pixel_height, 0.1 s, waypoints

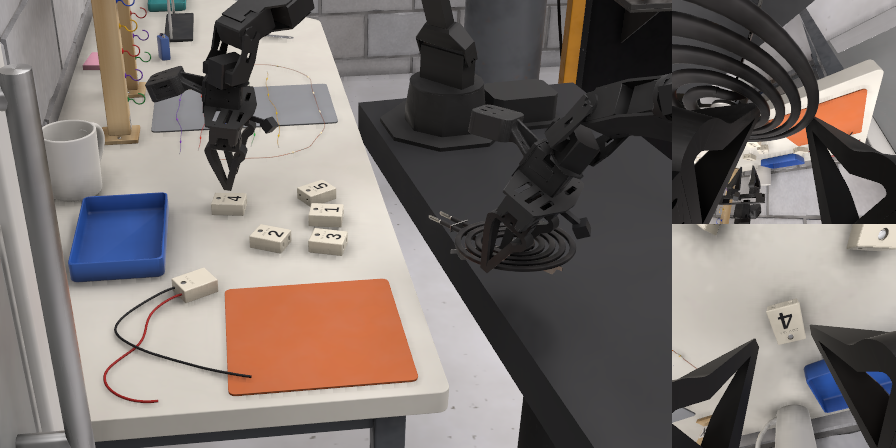R -150 585 1188, -11 99 1, -7 0 -100, 50. L 175 554 917, -46 88 12, -54 -18 -82, 42. Camera 639, 0 49 87, 100 0 0

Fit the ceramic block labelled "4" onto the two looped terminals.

R230185035500501501500 L494254085501500500490
